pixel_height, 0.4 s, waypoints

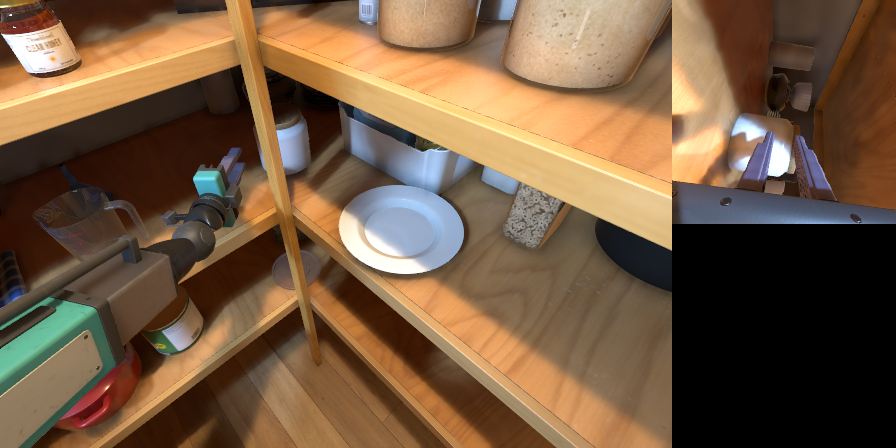R -257 450 677, 8 4 100, 0 -100 4, 30. Camera 565, -4 71 71, 100 6 0

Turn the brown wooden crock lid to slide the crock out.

R240152126497504521540
